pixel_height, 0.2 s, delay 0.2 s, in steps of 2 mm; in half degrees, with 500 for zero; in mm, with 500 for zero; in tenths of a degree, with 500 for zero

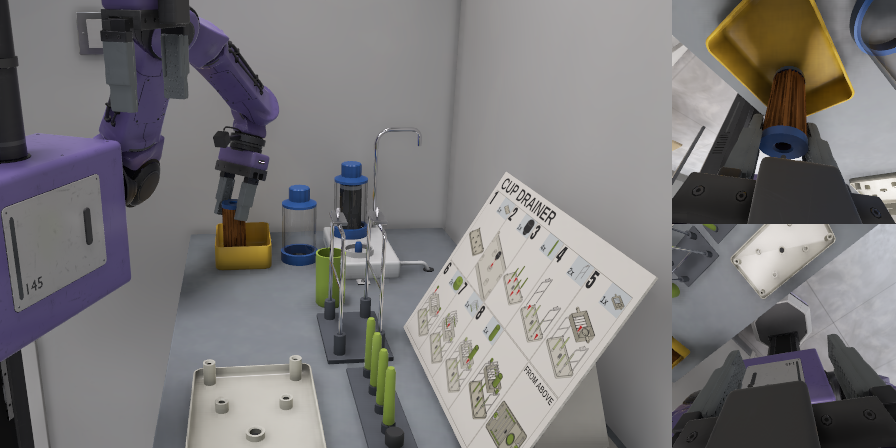R -207 122 813, 0 100 0, -33 0 -94, 94. L -198 428 1335, -21 94 -27, 79 0 -61, 46. Base. Camera 1296, 1 32 95, 100 -2 0

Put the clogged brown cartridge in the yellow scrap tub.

R150093587 L231217428500500500495 B500500500
